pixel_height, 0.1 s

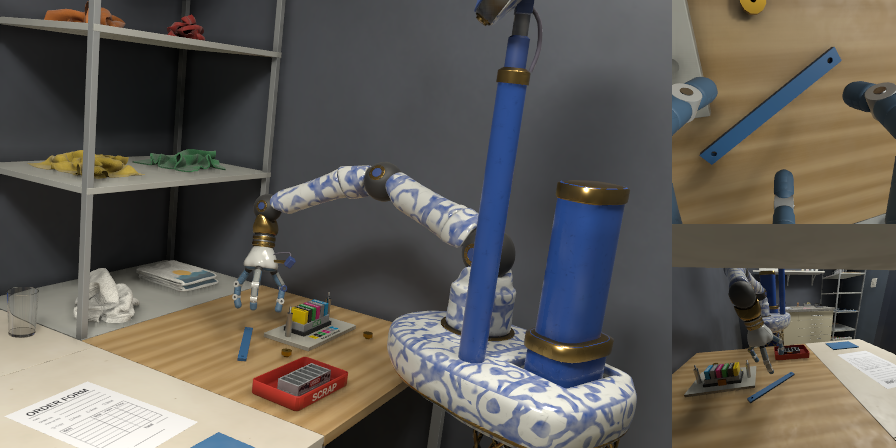R -144 577 1776, -1 95 -31, -89 -15 -44, 100, tips 0 -62 147, 48 28 147, -49 28 147. Base. Camera 687, 2 19 98, 99 -10 0

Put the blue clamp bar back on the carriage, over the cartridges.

R247318075495500501490t500508500i496498500m504497500
